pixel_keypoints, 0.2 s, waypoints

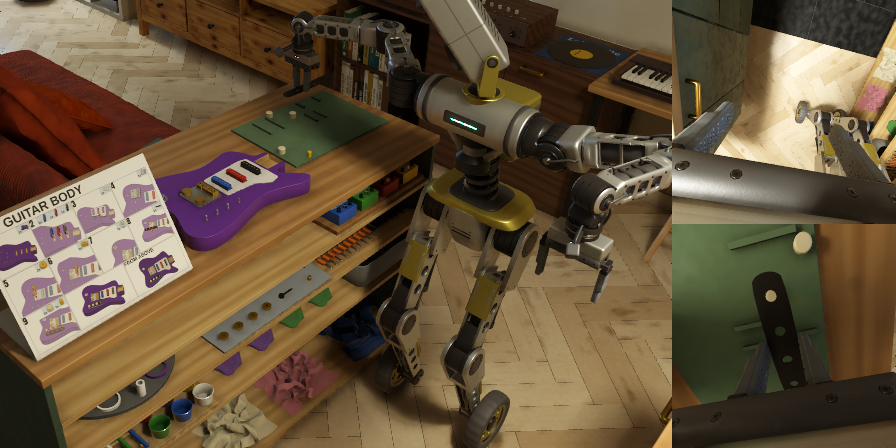R -111 -447 2446, -4 80 59, -73 -43 53, 33. L 458 113 1497, -4 81 59, -76 -41 51, 110. Base. Camera 1189, 4 -81 -59

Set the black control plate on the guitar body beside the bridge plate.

R461246480462301484457298477 L743511500
